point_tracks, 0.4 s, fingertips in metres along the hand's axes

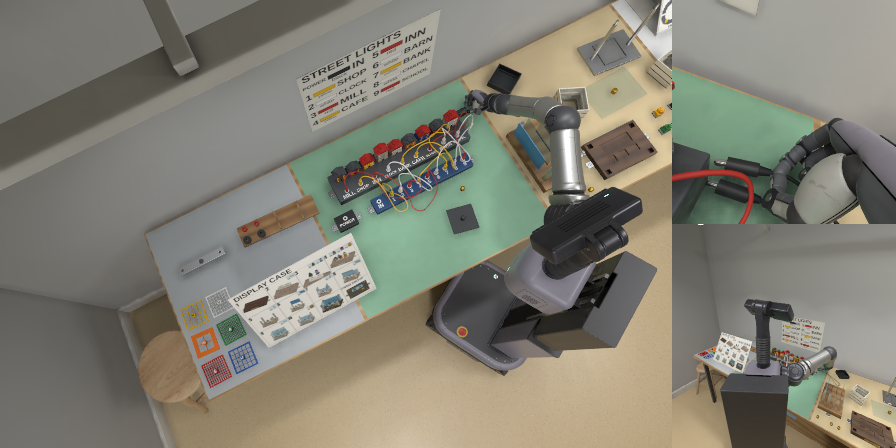R 485 -436 1819, -37 33 87, -18 -94 28, 0, tips 14 32 90, 17 39 91, 6 38 53, -8 35 47. Base. Camera 1687, -9 -27 -96
0: (484.8, 88.2, 1.714)
1: (465.2, 108.9, 1.816)
2: (463.8, 104.2, 1.821)
3 thumb: (0.014, 0.032, 0.090)
4 index: (0.017, 0.039, 0.091)
5 middle: (0.006, 0.038, 0.053)
6 ring: (-0.008, 0.035, 0.047)
base: (0.000, 0.000, 0.000)

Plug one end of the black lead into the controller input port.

0: (483.5, 86.0, 1.717)
1: (463.9, 106.9, 1.818)
2: (462.4, 102.2, 1.824)
3 thumb: (0.016, 0.042, 0.085)
4 index: (0.019, 0.030, 0.084)
6 ring: (-0.008, 0.036, 0.047)
